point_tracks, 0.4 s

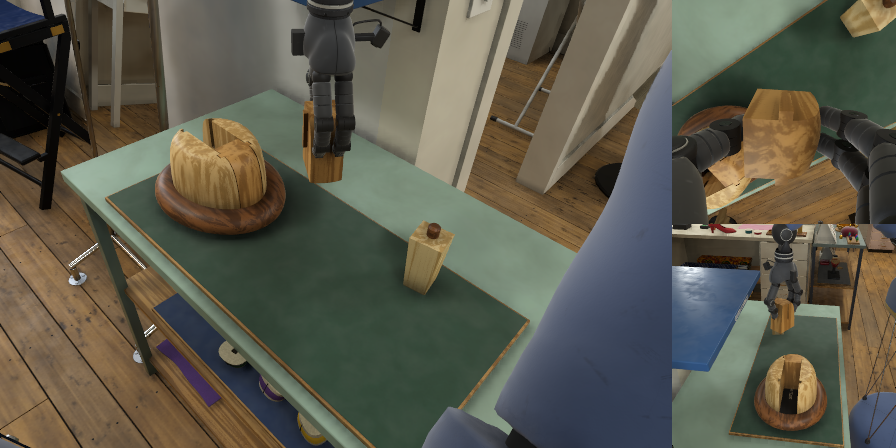R -19 -145 736, -6 73 68, 21 67 -71, 61, tips 0 -42 176, 15 41 178, -15 41 178. Camera 626, 6 -74 -67
0: (326.7, 52.9, 0.655)
1: (318.1, 115.2, 0.765)
2: (328.1, 143.2, 0.708)
3: (0.000, -0.042, 0.176)
4: (0.015, 0.041, 0.178)
5: (-0.015, 0.041, 0.178)

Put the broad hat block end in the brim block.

0: (282.2, 35.3, 0.660)
1: (293.9, 104.1, 0.763)
2: (272.7, 122.5, 0.718)
3: (0.000, -0.018, 0.171)
4: (0.015, 0.022, 0.174)
5: (-0.015, 0.022, 0.174)
